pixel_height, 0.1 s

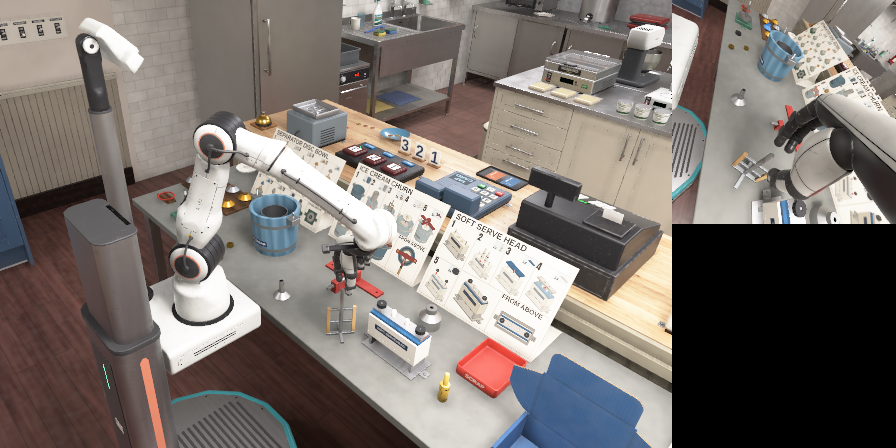R 65 929 1190, 0 100 0, -22 0 97, 38, tips 22 37 177, 34 96 178, 9 96 178, -14 57 94, -30 55 85. Base. Camera 1133, 2 53 85, 100 -4 0

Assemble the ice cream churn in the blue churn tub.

R342285184500500500499t500500500i500500500m500499500r500500499l500499499 B500500500
